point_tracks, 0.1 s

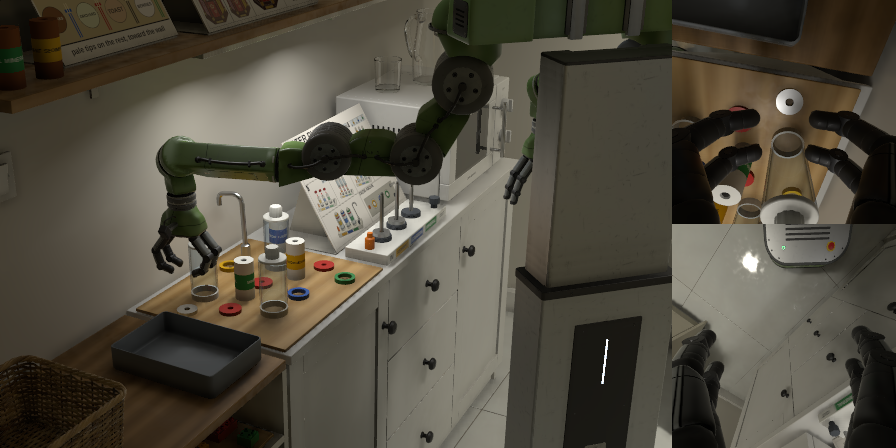R 478 -72 2233, 1 93 38, -96 11 -25, 126, tips 18 -74 147, 18 74 147, -18 74 147, -18 -74 147. L -312 101 1999, 2 93 37, -94 -12 33, 41, tips 19 29 130, 18 -29 131, -18 -28 131, -18 28 131. Base. Camera 1749, -1 -93 -38
0: (542.5, 143.5, 2.188)
1: (566.7, 189.5, 2.252)
2: (510.0, 195.6, 2.215)
3: (0.018, -0.074, 0.147)
4: (0.018, 0.074, 0.147)
5: (-0.018, 0.074, 0.147)
6: (-0.018, -0.074, 0.147)
10: (182.3, 218.2, 1.954)
11: (173.8, 269.3, 2.009)
12: (199.5, 273.2, 1.989)
13: (0.019, 0.029, 0.130)
14: (0.018, -0.029, 0.131)
15: (-0.018, -0.028, 0.131)
16: (-0.018, 0.028, 0.131)
base: (0.000, 0.000, 0.000)

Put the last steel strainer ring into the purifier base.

0: (542.4, 143.6, 2.188)
1: (566.6, 189.5, 2.252)
2: (510.0, 195.6, 2.215)
10: (180.8, 229.2, 1.964)
11: (173.3, 278.8, 2.023)
12: (196.1, 284.9, 1.994)
14: (0.018, -0.028, 0.131)
15: (-0.018, -0.028, 0.130)
